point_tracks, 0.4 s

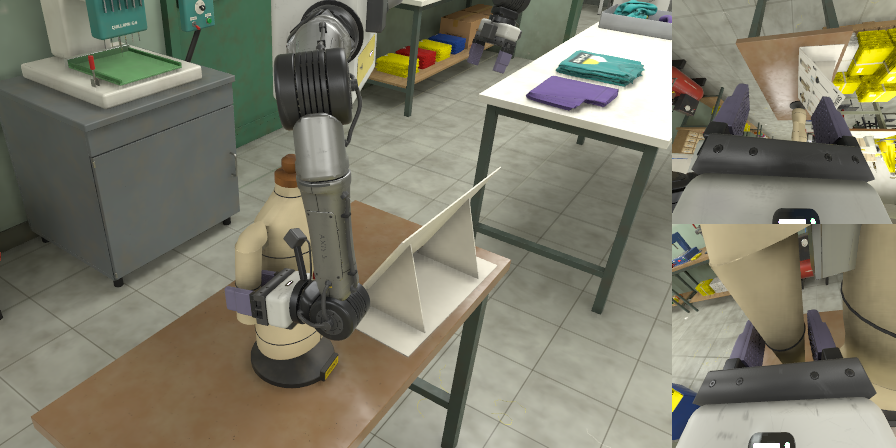R -149 107 980, -90 -12 42, 44 -36 82, 54. L 392 -418 1566, -29 91 31, 59 42 -69, 78. Base. Camera 877, 3 -85 -53
0: (308.5, 301.5, 0.930)
1: (230.7, 299.3, 0.950)
2: (256.1, 278.7, 1.011)
10: (502.9, 16.0, 1.529)
11: (500.2, 67.1, 1.532)
12: (471.5, 58.2, 1.599)
base: (0.000, 0.000, 0.000)

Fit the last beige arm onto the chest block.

0: (335.2, 305.1, 0.903)
1: (254.6, 302.7, 0.923)
2: (279.2, 281.4, 0.984)
10: (502.9, 15.9, 1.529)
11: (500.2, 67.1, 1.532)
12: (471.6, 58.2, 1.599)
